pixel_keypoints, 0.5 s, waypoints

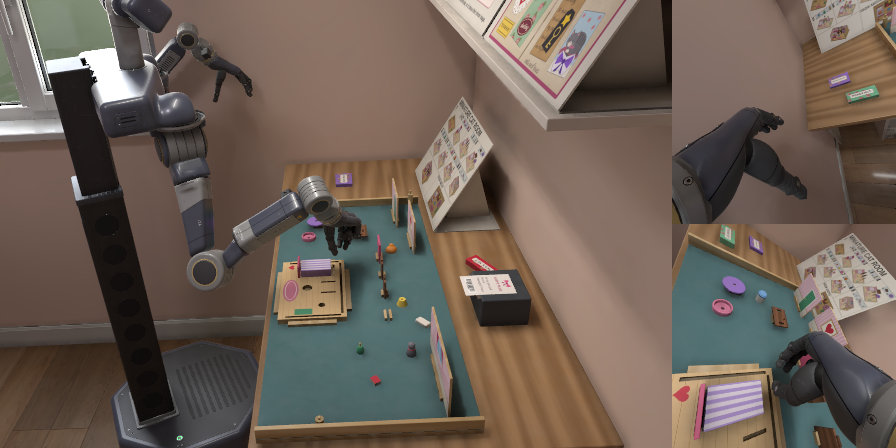R 8 59 1557, 4 86 51, 53 -45 72, 19, tips 15 28 124, 23 62 125, 6 63 125, -10 40 65, -21 39 59. L -343 -425 2014, 4 87 49, -90 24 -35, 96, tips 15 12 123, 21 -106 124, 4 -106 125, -13 -107 122, -28 -104 102. Base. Camera 1697, -4 -87 -49

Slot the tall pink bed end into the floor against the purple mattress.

R522457509519520514529516503t500505499i500498500m500497499r500500500l500500501 L392254500 B500500500
